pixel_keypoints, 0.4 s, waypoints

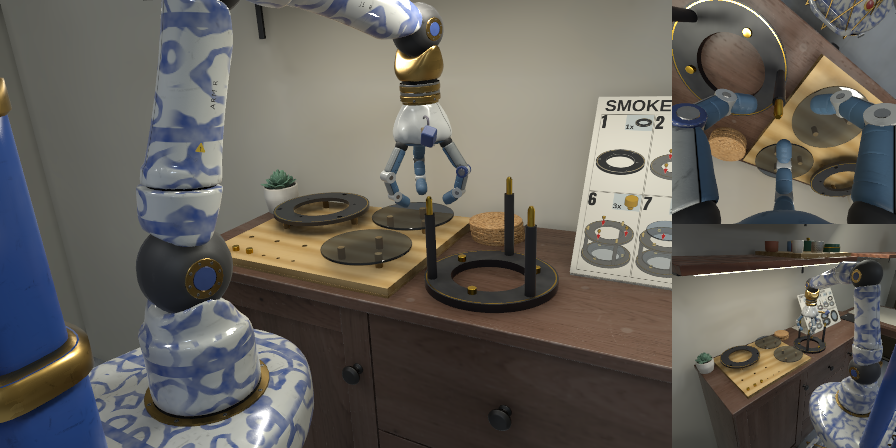R 140 -42 933, 9 94 34, -85 -10 51, 59, tips 0 -38 139, 32 19 139, -32 19 139. Base. Camera 431, -9 -94 -33

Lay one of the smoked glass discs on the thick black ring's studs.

R542327557569437552525433555t500500500i501500501m500500501 B500500500
